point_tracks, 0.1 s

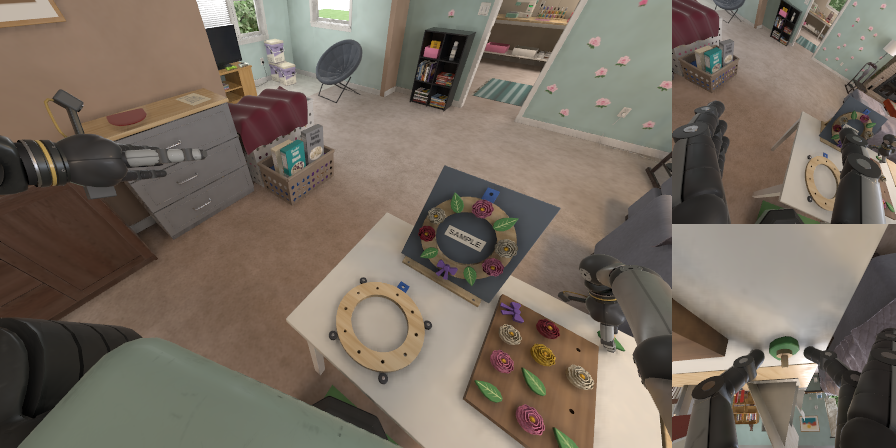R 760 312 655, 44 85 28, 70 -52 49, 45, tips 0 -32 145, 23 101 131, 0 31 146, -23 103 129. L -305 -123 446, 49 -27 83, 86 4 -50, 126, tips 0 76 145, 23 -74 147, 0 -74 147, -23 -74 147. Base. Camera 709, 0 -68 -73
0: (605.7, 303.3, 0.622)
1: (609.4, 345.5, 0.639)
2: (612.4, 327.7, 0.671)
3: (0.000, -0.032, 0.145)
4: (0.023, 0.101, 0.131)
5: (0.000, 0.031, 0.146)
6: (-0.023, 0.103, 0.129)
10: (85.5, 161.0, 0.347)
11: (194.6, 153.6, 0.410)
12: (153.9, 161.2, 0.483)
13: (0.000, 0.076, 0.145)
14: (0.023, -0.074, 0.147)
15: (0.000, -0.074, 0.147)
16: (-0.023, -0.074, 0.147)
base: (0.000, 0.000, 0.000)

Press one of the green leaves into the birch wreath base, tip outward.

0: (604.9, 304.1, 0.624)
1: (608.5, 346.1, 0.642)
2: (611.6, 328.2, 0.674)
4: (0.023, 0.103, 0.128)
6: (-0.023, 0.103, 0.128)
10: (86.6, 160.8, 0.348)
11: (195.4, 153.5, 0.410)
12: (154.6, 160.9, 0.484)
